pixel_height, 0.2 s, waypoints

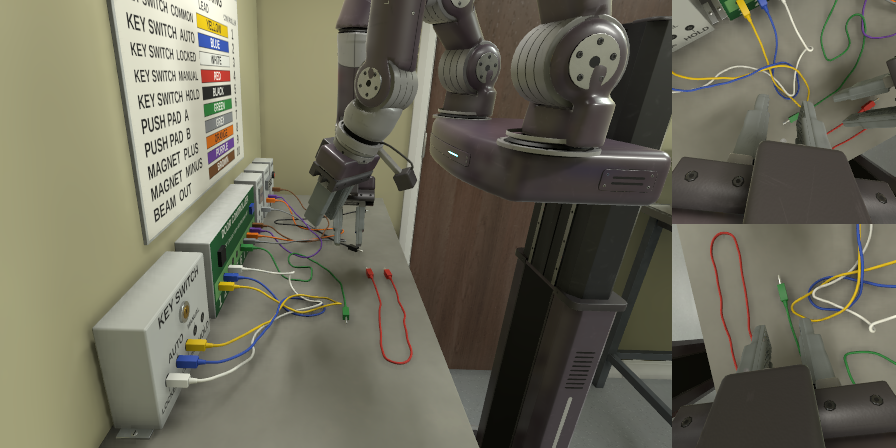R 35 294 681, -2 84 -54, -100 2 6, 30. L -15 208 589, -36 89 28, 61 -1 79, 30. Base. Camera 419, 1 36 93, 100 -4 0

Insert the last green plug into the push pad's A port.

R348260094496493500500 L352204236497523495500 B500500500
